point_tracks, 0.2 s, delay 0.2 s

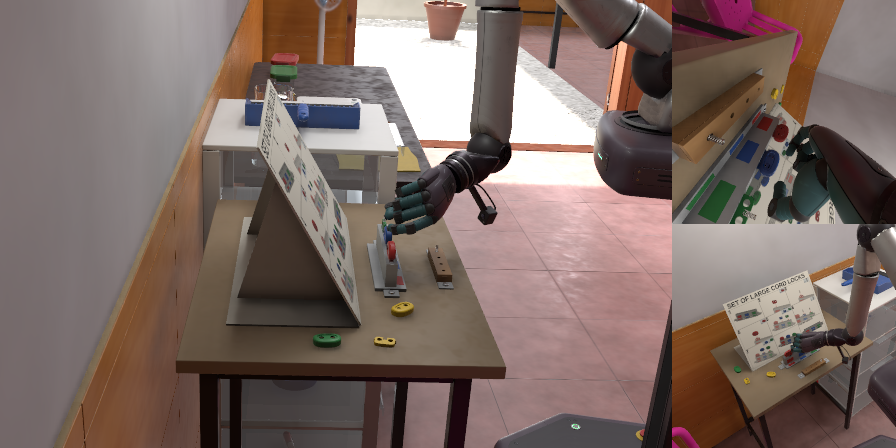R 77 -1 1410, -94 34 10, 3 36 -93, 24, tips 16 20 107, 17 74 108, 6 43 74, -10 40 65, -21 39 58. Base. Camera 1373, 4 -93 -37
0: (452.7, 197.1, 1.398)
1: (381.5, 217.4, 1.430)
2: (383.6, 227.0, 1.389)
3: (0.016, 0.020, 0.107)
4: (0.017, 0.074, 0.108)
5: (0.006, 0.043, 0.074)
6: (-0.010, 0.040, 0.065)
7: (-0.021, 0.039, 0.058)
base: (0.000, 0.000, 0.000)

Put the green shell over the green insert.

0: (453.1, 194.1, 1.396)
1: (381.8, 214.5, 1.428)
2: (383.9, 224.0, 1.387)
6: (-0.010, 0.040, 0.066)
